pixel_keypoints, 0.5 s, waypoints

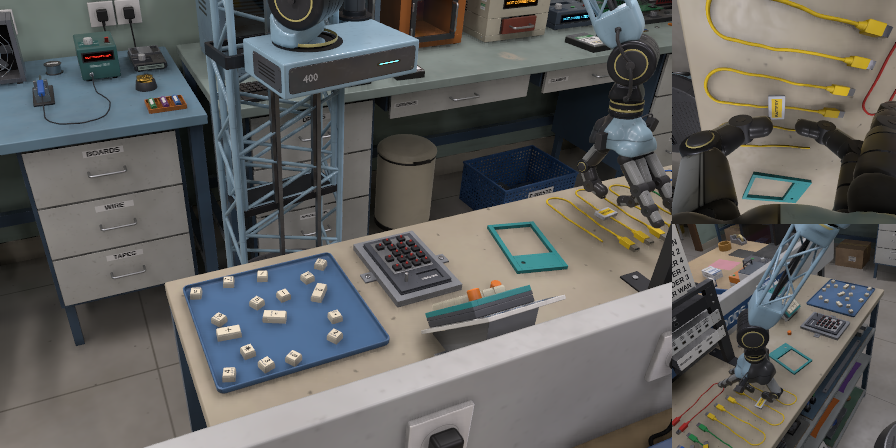R 550 -48 1264, 5 89 45, 49 37 -79, 27, tips 0 -26 158, 30 122 159, 0 24 160, -30 122 159. Camera 686, 1 -84 -55

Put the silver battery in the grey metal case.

R780373505761452507783465504t500500500i500503497m500500500r500503497
